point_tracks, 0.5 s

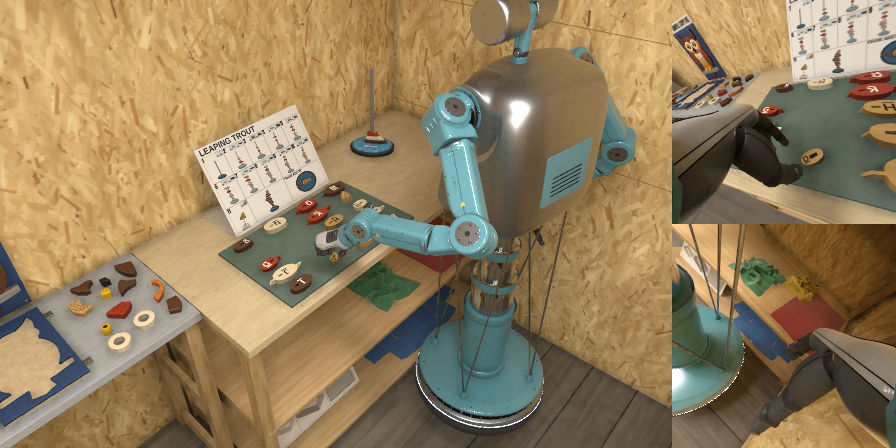R 692 60 2030, 18 91 38, -79 -10 61, 96, tips 15 -12 123, 21 106 124, 4 106 125. L -11 84 1592, 9 50 86, 99 3 -12, 21, tips 15 -22 124, 16 -72 126, 7 -43 74. Base. Camera 1950, -5 -79 -61
0: (522.8, 209.5, 1.984)
1: (540.4, 241.5, 1.995)
2: (508.8, 237.7, 2.065)
3: (0.015, -0.012, 0.123)
4: (0.021, 0.106, 0.124)
5: (0.004, 0.106, 0.125)
10: (327.0, 231.8, 1.489)
11: (338.2, 252.6, 1.590)
12: (324.1, 252.1, 1.595)
13: (0.015, -0.022, 0.124)
14: (0.016, -0.072, 0.126)
15: (0.007, -0.043, 0.074)
base: (0.000, 0.000, 0.000)

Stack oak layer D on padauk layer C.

10: (327.5, 232.0, 1.508)
11: (338.6, 252.5, 1.608)
12: (324.7, 252.1, 1.613)
